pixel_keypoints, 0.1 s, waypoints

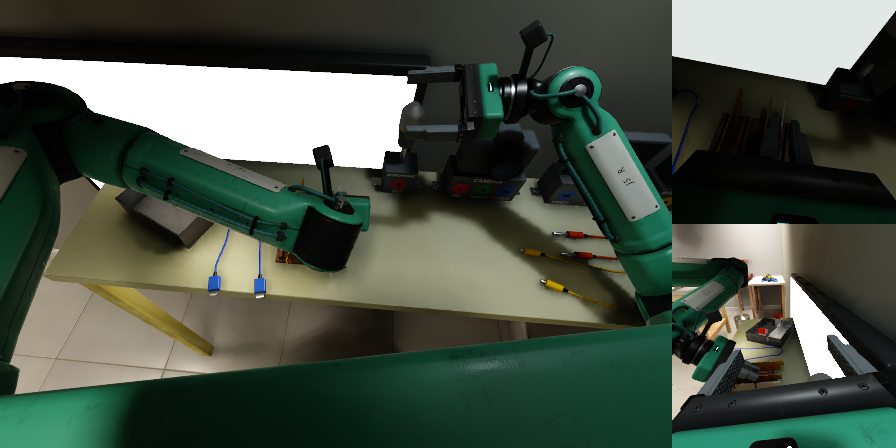R 124 -192 492, -98 -4 20, 12 -90 43, 110. L 3 -49 584, 6 -30 95, 100 7 -4, 13. Camera 544, 0 -56 -83

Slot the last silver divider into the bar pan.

R658314499576366500577277499 L498488550509463541493462540
